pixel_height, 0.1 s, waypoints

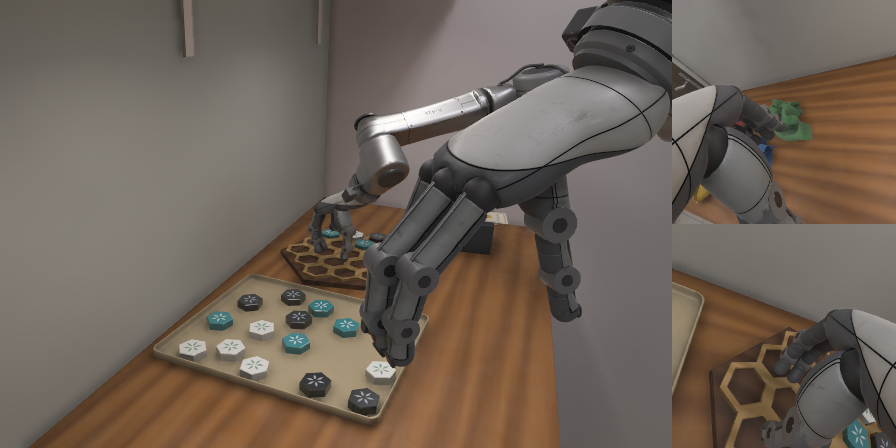R 11 453 1036, 0 100 0, -71 0 70, 49, tips 13 19 134, 25 83 135, 7 83 135, -11 43 71. L 92 163 293, 0 100 0, 95 0 32, 104, tips 9 10 133, 25 -112 135, 6 -113 135, -11 -113 131. Base. Camera 514, 2 36 93, 100 -4 0

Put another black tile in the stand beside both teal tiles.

R318257061499486500501t500500500i500500500m500499500r500500499 L474306351500500500500 B501500500
